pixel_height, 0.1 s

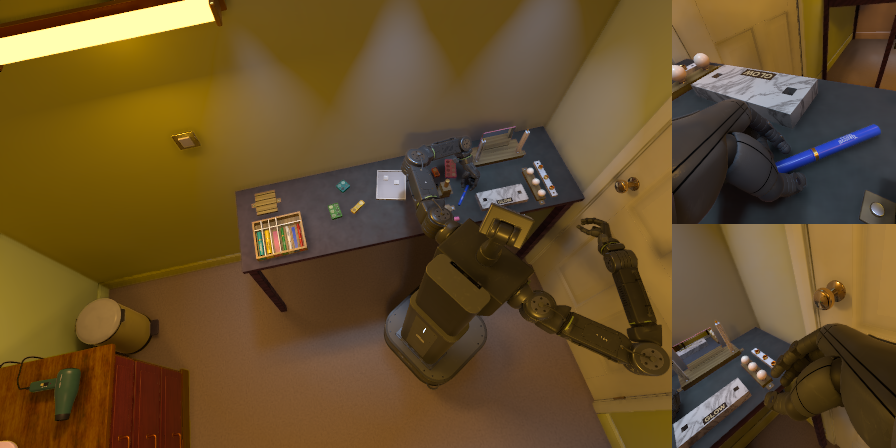R 775 1320 635, -54 58 62, 75 0 66, 14, tips 13 26 104, 20 52 105, 5 52 106, -9 33 56, -18 33 50. L 474 1574 971, -24 86 -45, -88 0 48, 14, tips 13 -21 105, 13 -58 106, 5 -37 62, -8 -33 56, -18 -33 50. Base. Camera 1586, -8 89 45, 100 8 0

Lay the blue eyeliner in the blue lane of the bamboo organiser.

R581224267500500500501t500500500i500500500m500500500r500500500l500500500 L466186011500500500495t500496500i500505500m500500500r500500500l500500500 B500500500
